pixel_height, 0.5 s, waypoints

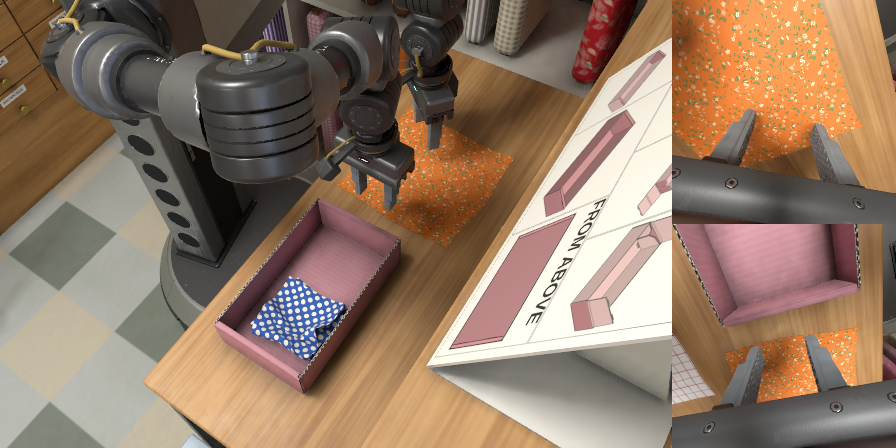R 1 785 586, 0 100 0, -80 0 60, 45. L 97 834 759, 0 100 0, -25 0 97, 58. Base. Camera 887, -6 83 56, 100 8 0

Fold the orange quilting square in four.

R385190080500501500500 L443121058500454500494 B500500500
